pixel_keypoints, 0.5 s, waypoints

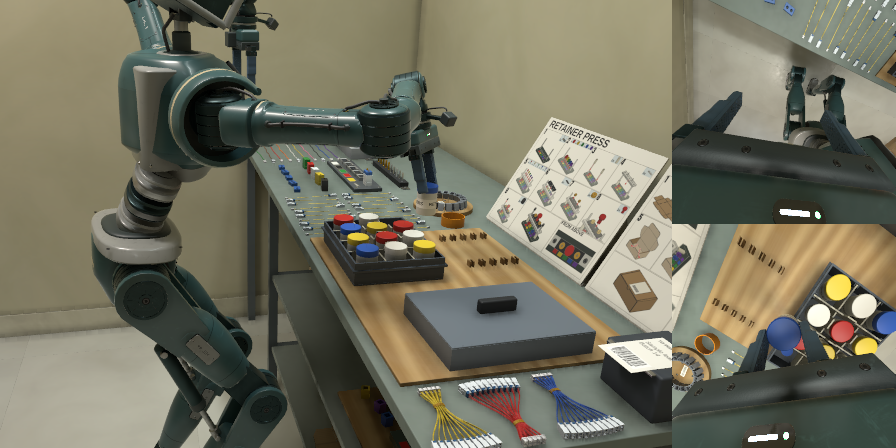R 195 -84 1439, 21 96 19, -50 28 -82, 43. L -236 -375 1726, -4 94 34, 41 32 -85, 110. Base. Camera 566, 4 -94 -34

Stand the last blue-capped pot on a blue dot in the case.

R548357541563432538553440543 L407208500415286500401276500 B500500500
